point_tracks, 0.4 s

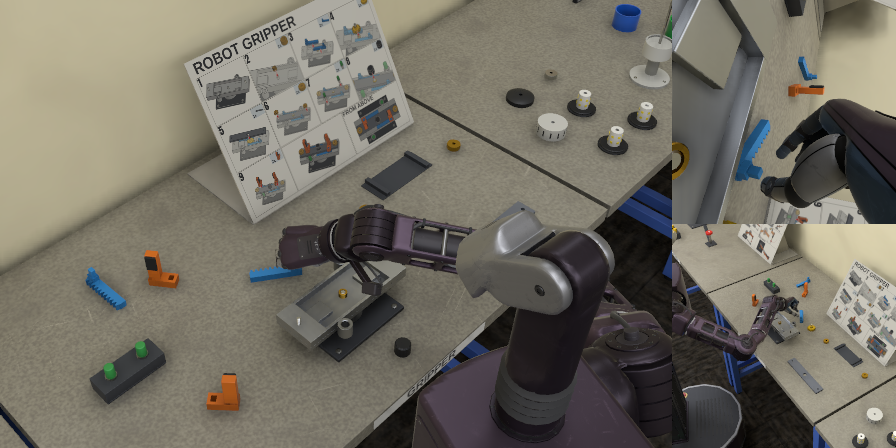R -63 54 1362, -14 7 99, -98 14 -15, 12, tips 13 22 105, 13 56 105, 5 37 63, -8 34 55, -18 33 50. Base. Camera 1046, 0 -72 -70
0: (303.6, 254.1, 1.243)
1: (305.1, 255.4, 1.364)
2: (285.7, 258.4, 1.359)
3: (0.013, 0.022, 0.105)
4: (0.013, 0.056, 0.105)
5: (0.005, 0.037, 0.063)
6: (-0.008, 0.034, 0.055)
7: (-0.018, 0.033, 0.050)
base: (0.000, 0.000, 0.000)

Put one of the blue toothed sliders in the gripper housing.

0: (301.7, 255.9, 1.257)
1: (304.4, 257.2, 1.378)
2: (285.0, 260.1, 1.374)
3: (0.012, 0.022, 0.105)
4: (0.013, 0.057, 0.105)
7: (-0.017, 0.033, 0.050)
